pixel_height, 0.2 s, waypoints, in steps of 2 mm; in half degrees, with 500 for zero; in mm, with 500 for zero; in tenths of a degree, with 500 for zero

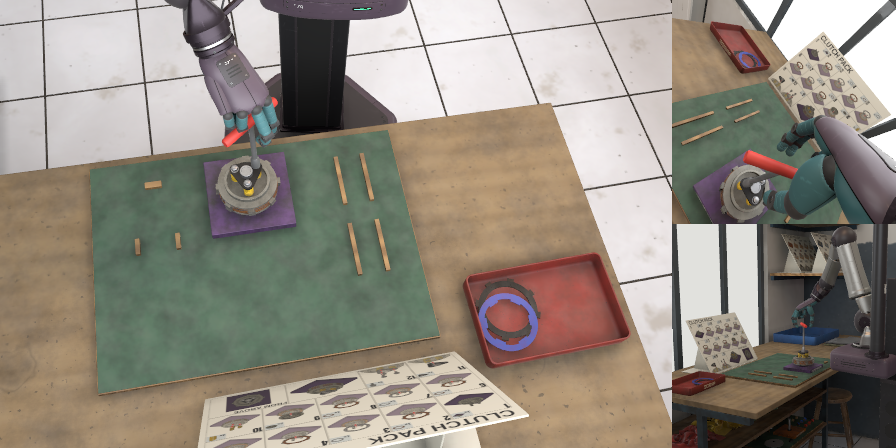R -89 890 592, 0 100 0, 60 0 -80, 52, tips 15 12 125, 23 78 126, 7 80 126, -10 41 60, -22 40 54. Base. Camera 1949, 4 90 42, 100 -4 0

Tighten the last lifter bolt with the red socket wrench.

R252119531500536500515t500494500i500510499m500507500r500500504l501499504 B500500500
